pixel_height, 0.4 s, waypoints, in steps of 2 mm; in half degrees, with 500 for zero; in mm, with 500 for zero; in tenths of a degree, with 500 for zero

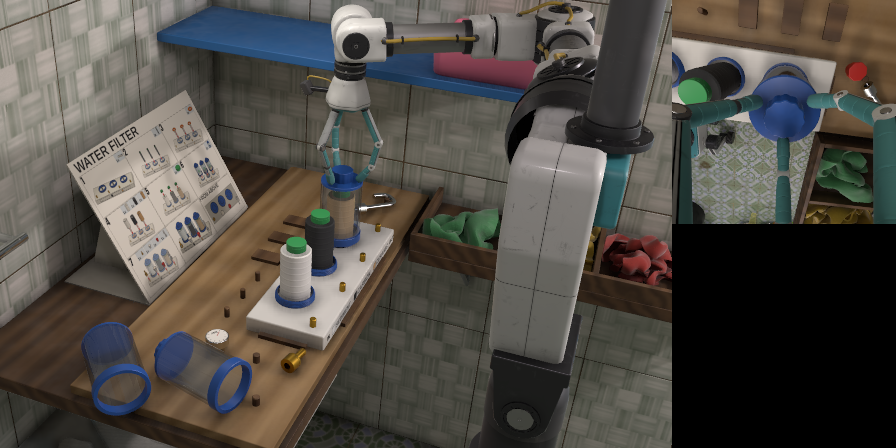R 47 721 1458, -1 100 -1, 68 2 73, 54, tips 0 -33 199, 30 18 199, -28 15 199. Base. Camera 1702, 2 50 87, 100 -5 0

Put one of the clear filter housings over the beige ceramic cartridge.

R342173490501388501500t500499500i499498501m500502500 B500500500
